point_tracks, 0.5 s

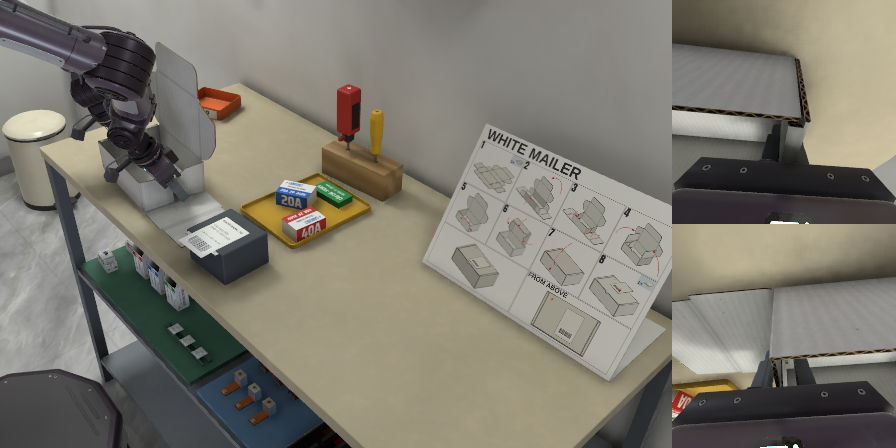R -354 -72 1594, 34 58 74, -60 -46 65, 25. L -485 -179 1741, 33 59 73, -61 -46 64, 10. Base. Camera 886, 1 -82 -58
0: (149.3, 156.6, 1.505)
1: (182.5, 195.6, 1.579)
2: (173.4, 187.0, 1.608)
10: (110.8, 116.1, 1.653)
11: (135.5, 148.0, 1.751)
12: (140.8, 152.8, 1.732)
base: (0.000, 0.000, 0.000)

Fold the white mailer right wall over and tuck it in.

0: (128.5, 127.3, 1.443)
1: (167.9, 174.5, 1.502)
2: (149.3, 157.3, 1.560)
10: (109.2, 117.9, 1.660)
11: (134.7, 149.2, 1.758)
12: (139.3, 153.5, 1.741)
base: (0.000, 0.000, 0.001)
